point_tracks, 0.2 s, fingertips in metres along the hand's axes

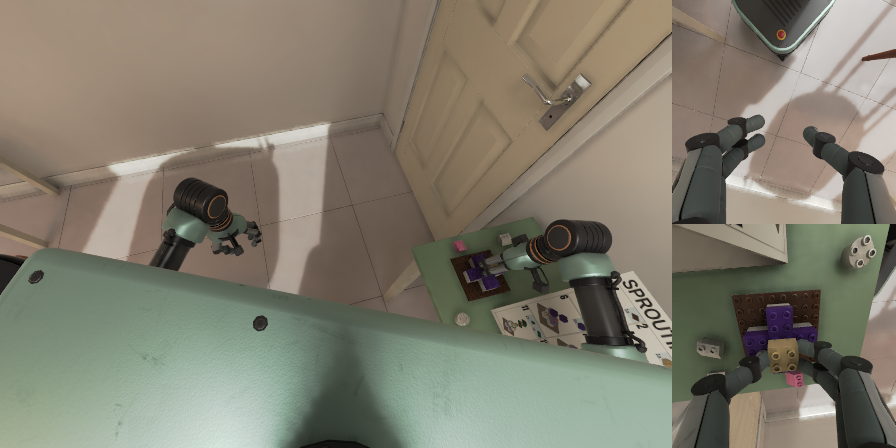R 420 115 701, -9 37 92, -97 16 -17, 25, tips 0 -22 145, 12 20 146, -12 20 146. L -254 56 709, 0 43 90, -86 47 -22, 42, tips 0 30 146, 12 -29 147, -12 -28 146. Base. Camera 1501, 0 -43 -90
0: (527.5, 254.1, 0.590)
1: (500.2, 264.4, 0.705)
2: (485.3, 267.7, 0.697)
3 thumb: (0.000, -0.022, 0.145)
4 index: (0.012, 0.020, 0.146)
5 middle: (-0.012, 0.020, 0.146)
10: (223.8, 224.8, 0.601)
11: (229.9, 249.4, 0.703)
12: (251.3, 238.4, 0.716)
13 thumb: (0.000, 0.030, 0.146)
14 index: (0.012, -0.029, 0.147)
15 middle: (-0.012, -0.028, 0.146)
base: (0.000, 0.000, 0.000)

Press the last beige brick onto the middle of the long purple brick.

0: (526.2, 255.4, 0.596)
1: (496.8, 265.7, 0.710)
2: (487.0, 267.9, 0.705)
3 thumb: (0.000, 0.002, 0.135)
4 index: (0.012, 0.000, 0.138)
5 middle: (-0.012, 0.000, 0.138)
10: (223.8, 224.9, 0.601)
11: (229.9, 249.5, 0.702)
12: (251.3, 238.4, 0.716)
13 thumb: (0.000, 0.029, 0.146)
15 middle: (-0.012, -0.029, 0.146)
